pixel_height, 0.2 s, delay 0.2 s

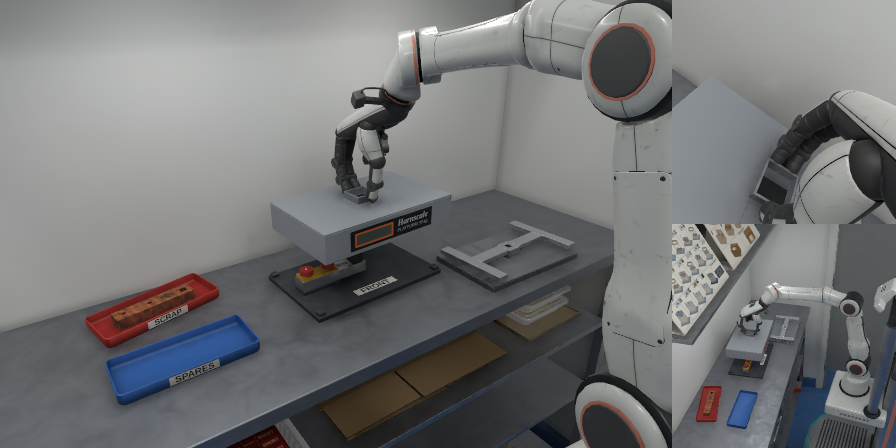R 40 335 941, 0 100 1, -56 0 83, 44, tips 21 33 176, 34 98 178, 9 99 178, -14 60 79, -31 59 72. Base. Camera 531, -1 40 92, 100 3 0

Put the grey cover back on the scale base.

R352202171499499501485t502525494i499487497m500488496r500500500l501500500 B500500500
